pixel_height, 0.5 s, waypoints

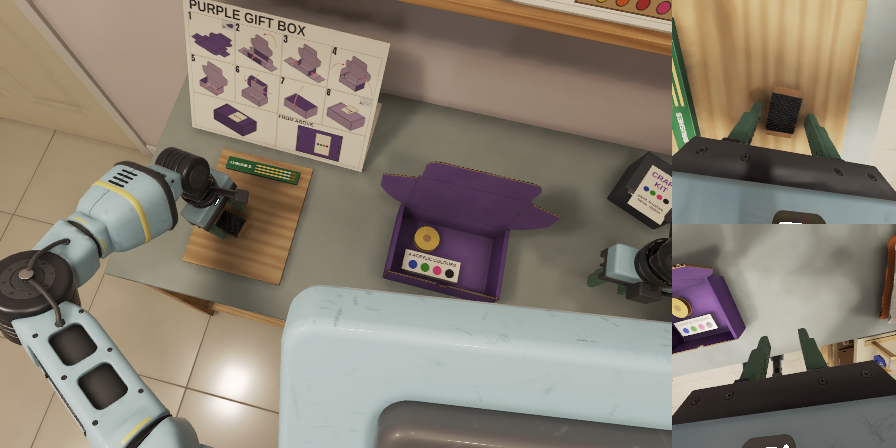R 464 766 150, 0 100 -1, 96 -1 -27, 40. L -228 939 322, 18 98 -11, -45 -1 -89, 60. Base. Camera 977, 0 95 32, 100 0 0

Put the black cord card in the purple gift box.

R608283211 L229221023500500500460 B500500500
